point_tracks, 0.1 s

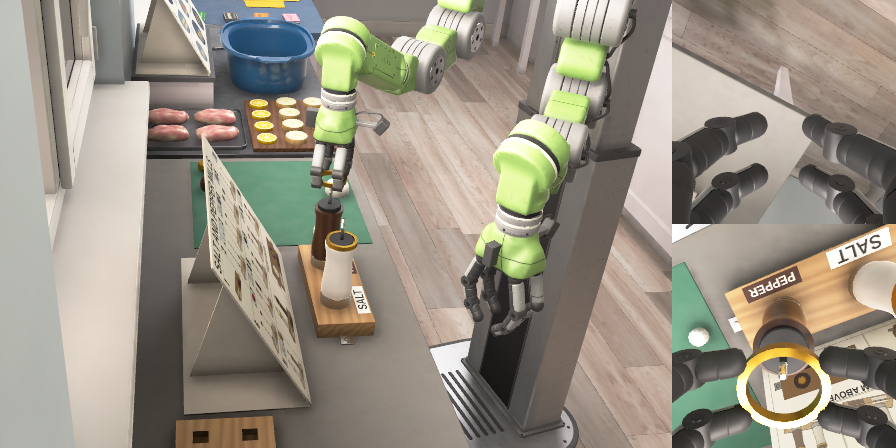R -8 -74 1453, -7 85 52, -18 50 -85, 39, tips 19 -28 131, 18 27 130, -18 27 130, -18 -27 130. L 229 130 1160, -7 85 51, 60 45 -66, 21, tips 18 18 147, 18 -18 147, -18 -18 146, -18 18 147. Base. Camera 887, 8 -85 -51
0: (335.7, 119.4, 1.391)
1: (333.7, 173.9, 1.478)
2: (327.5, 188.8, 1.428)
3: (0.019, -0.028, 0.131)
4: (0.018, 0.027, 0.130)
5: (-0.018, 0.027, 0.130)
6: (-0.018, -0.027, 0.130)
10: (511.4, 243.7, 1.098)
11: (506.5, 322.3, 1.146)
12: (485.5, 307.3, 1.173)
13: (0.018, 0.018, 0.147)
14: (0.018, -0.018, 0.147)
15: (-0.018, -0.018, 0.146)
16: (-0.018, 0.018, 0.147)
base: (0.000, 0.000, 0.000)

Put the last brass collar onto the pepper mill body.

0: (335.5, 123.5, 1.395)
1: (332.6, 179.5, 1.475)
2: (328.0, 190.7, 1.438)
3: (0.018, -0.022, 0.129)
4: (0.018, 0.019, 0.128)
5: (-0.018, 0.019, 0.128)
6: (-0.018, -0.019, 0.128)
10: (511.5, 244.3, 1.098)
11: (506.7, 322.9, 1.146)
12: (485.5, 307.7, 1.173)
14: (0.018, -0.019, 0.146)
15: (-0.018, -0.017, 0.146)
